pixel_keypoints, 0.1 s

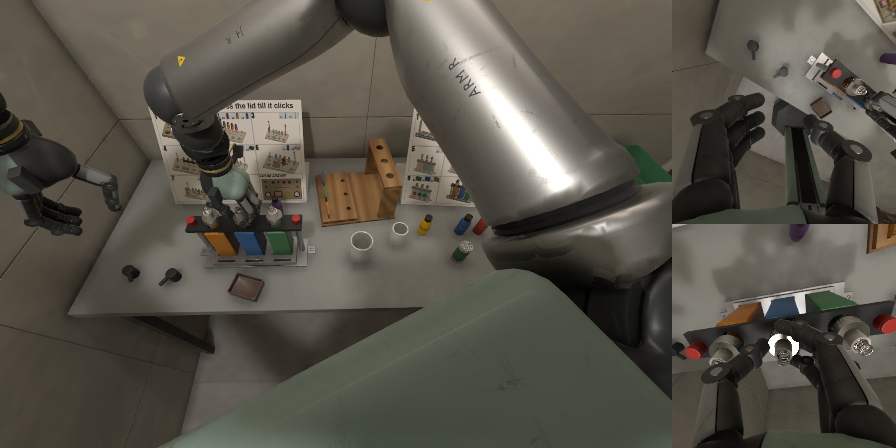R -222 -23 617, 0 58 82, 100 5 -4, 31, tips 0 -25 145, 23 0 145, 0 23 146, -23 8 147. L -424 -22 460, 0 57 82, 87 -41 28, 44, tips 0 32 145, 23 -30 147, 0 -30 147, -23 -30 147. Base. Head -26 55. Camera 668, 0 -57 -82

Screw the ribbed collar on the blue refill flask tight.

R387428500399479507410488493t500514496i500499500m500490497r500489495 L192400501276470499238490502t500500500i500500500m500500500r500501500
